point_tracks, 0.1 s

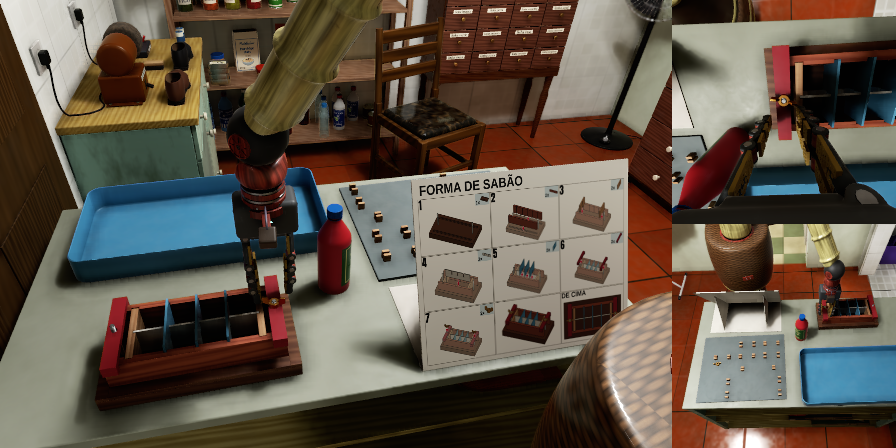R -107 100 812, -1 79 61, -98 12 -17, 40. Base. Camera 678, 1 -79 -61
0: (265.9, 226.7, 0.738)
1: (289.0, 280.4, 0.817)
2: (253.2, 285.4, 0.807)
base: (0.000, 0.000, 0.000)

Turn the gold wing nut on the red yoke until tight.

0: (265.8, 226.7, 0.738)
1: (290.9, 280.2, 0.818)
2: (250.8, 285.8, 0.806)
